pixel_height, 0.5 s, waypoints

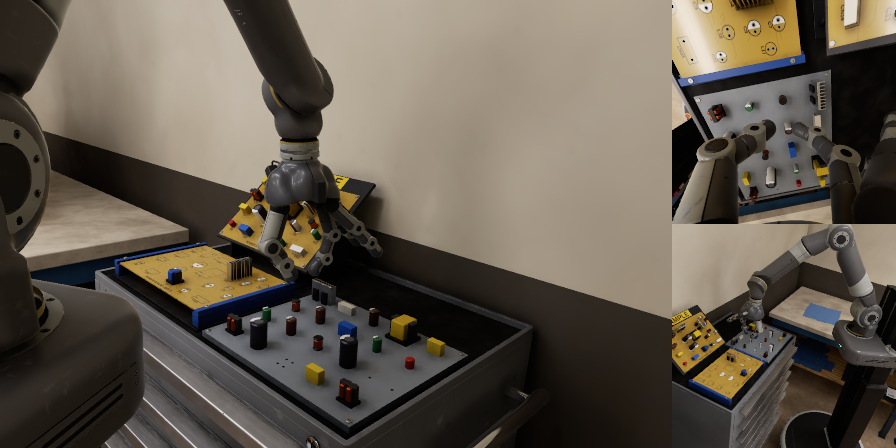R -38 290 807, 6 100 4, 85 -7 53, 21, tips 0 -23 176, 30 125 156, 0 21 178, -30 124 157. Base. Camera 378, 1 26 97, 100 -5 0

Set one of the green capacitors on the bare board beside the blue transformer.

R347282088499411500501t500500500i500500500m500499500r500500500 B500500500
